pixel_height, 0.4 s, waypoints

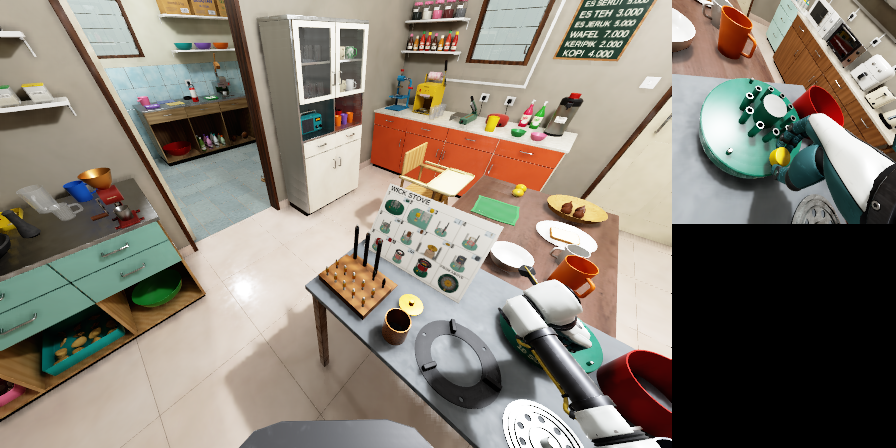R 562 624 273, 0 100 1, 100 0 -6, 22, tips 15 28 124, 24 65 125, 6 64 125, -10 42 56, -22 42 51. Base. Head -1 39. Camera 727, 0 63 77, 100 0 0

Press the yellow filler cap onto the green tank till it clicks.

R552344097500522500485t501512497i499493498m500494498r500500500l501499501 B500500500
